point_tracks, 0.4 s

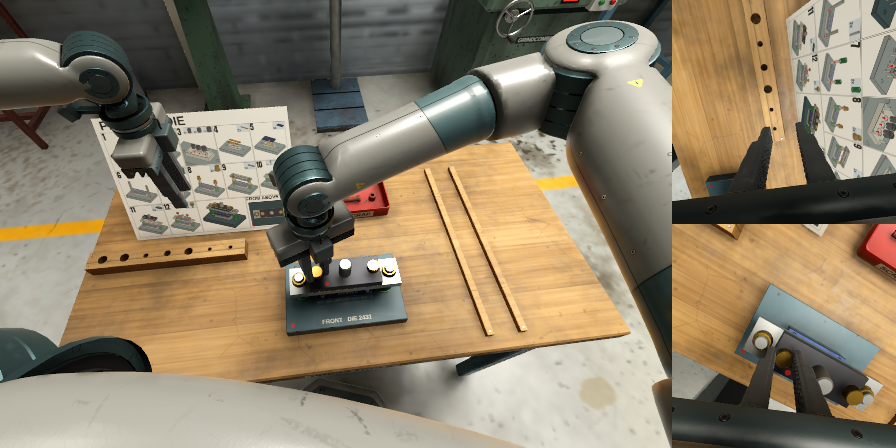R -38 92 594, 0 56 83, 88 -39 26, 22. L -312 -61 617, 0 55 83, -12 -83 55, 34. Base. Head 12 56. Camera 688, 0 -56 -83
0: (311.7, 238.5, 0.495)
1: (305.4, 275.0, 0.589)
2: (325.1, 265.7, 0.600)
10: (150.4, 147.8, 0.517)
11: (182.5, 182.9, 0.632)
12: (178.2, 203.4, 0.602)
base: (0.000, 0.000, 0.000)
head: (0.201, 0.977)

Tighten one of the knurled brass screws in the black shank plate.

0: (311.7, 238.9, 0.494)
1: (311.2, 268.0, 0.597)
2: (319.8, 273.2, 0.591)
10: (150.5, 147.9, 0.517)
11: (182.5, 182.9, 0.632)
12: (178.2, 203.5, 0.602)
